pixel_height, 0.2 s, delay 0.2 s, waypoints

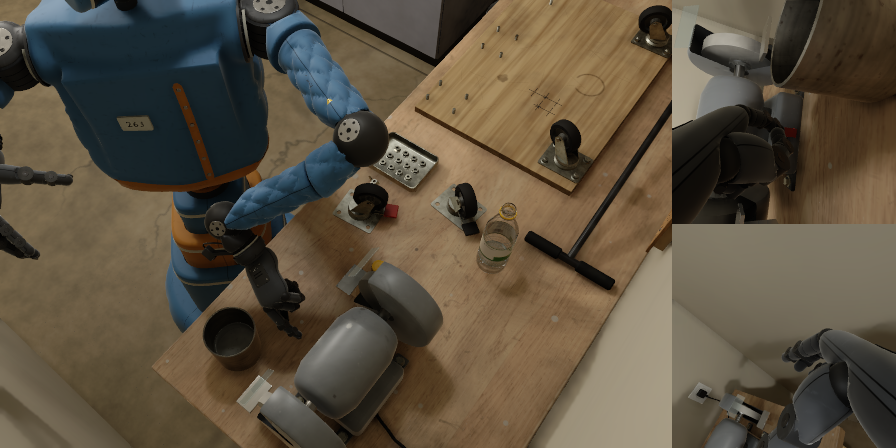R -478 769 484, 89 38 -26, -37 24 -90, 96, tips 17 -13 122, 29 106 124, 6 107 125, -18 107 121. L -138 1121 483, 57 82 4, -20 9 97, 0, tips 35 -77 94, 30 -110 120, 6 -40 65, -13 -37 59. Camera 1189, -5 86 51, 100 5 0

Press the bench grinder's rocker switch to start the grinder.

R045213421500500500500 L294299079499500500500t500500499i500499500m500500501r500500500
